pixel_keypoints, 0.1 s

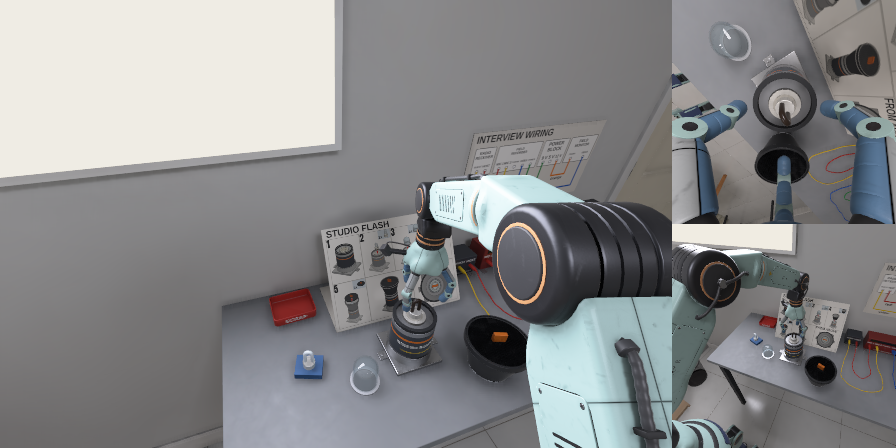R 199 165 735, 0 84 54, 67 -40 62, 92, tips 0 -55 147, 47 27 147, -46 27 147. Base. Camera 748, 0 -84 -54

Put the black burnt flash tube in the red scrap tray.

R589551513570626519591593506t500509500i492496500m507496500 B500500500
